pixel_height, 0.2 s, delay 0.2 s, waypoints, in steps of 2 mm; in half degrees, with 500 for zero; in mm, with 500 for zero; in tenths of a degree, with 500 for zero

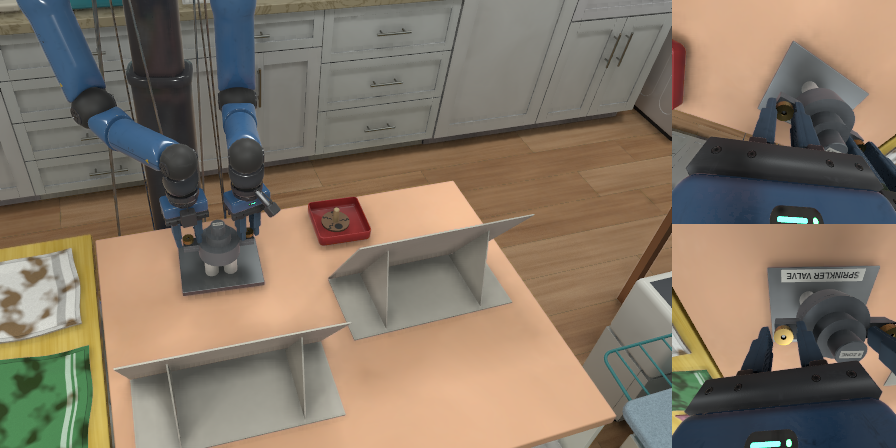R -258 1065 1033, 0 100 1, 92 0 40, 35. L -125 1065 1066, 0 100 0, -83 0 -55, 23. Base. Camera 2040, 5 69 72, 100 -8 0

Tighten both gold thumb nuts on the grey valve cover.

R187237487499398499500 L247230488500501500477 B500500500
